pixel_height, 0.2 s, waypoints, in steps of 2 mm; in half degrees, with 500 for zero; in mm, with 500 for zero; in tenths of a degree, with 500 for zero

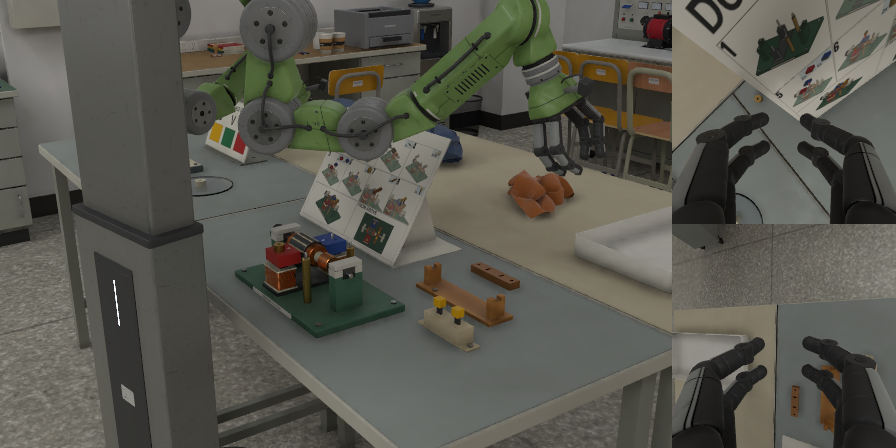R 399 367 1309, 43 90 -8, -78 32 -54, 41, tips 19 -29 147, 18 29 147, -18 29 147, -18 -29 147. L -78 487 1998, 28 95 13, -16 18 -97, 34, tips 18 25 146, 18 -25 146, -18 -24 146, -18 25 146. Base. Camera 1488, -1 34 94, 100 2 0

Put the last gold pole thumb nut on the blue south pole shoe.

R579158561500500500501t500501500i500500500m500500500r500500500 L305139493490468496499t500500500i500500500m500500500r500500500 B500500500
